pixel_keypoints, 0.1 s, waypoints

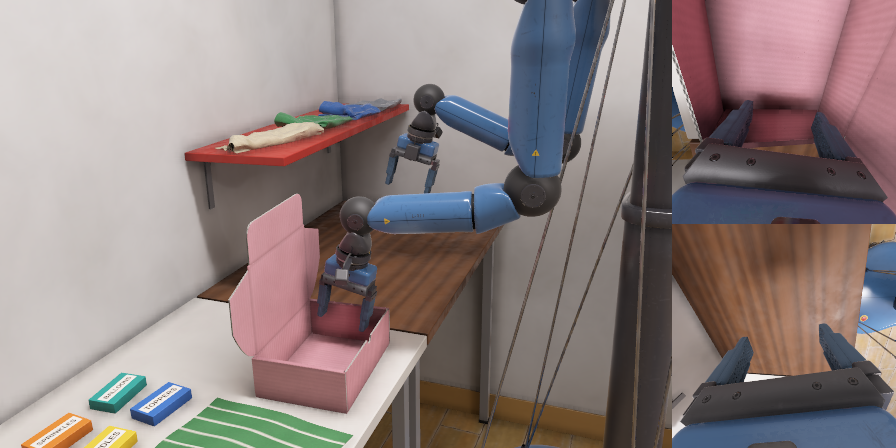R 185 -99 1623, -18 90 39, 89 32 -33, 93. L 15 189 1301, -13 92 38, -90 -27 35, 83. Base. Camera 642, -5 -95 -31

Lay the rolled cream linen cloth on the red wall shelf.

R582374500 L519556507488621507533645507 B500500500
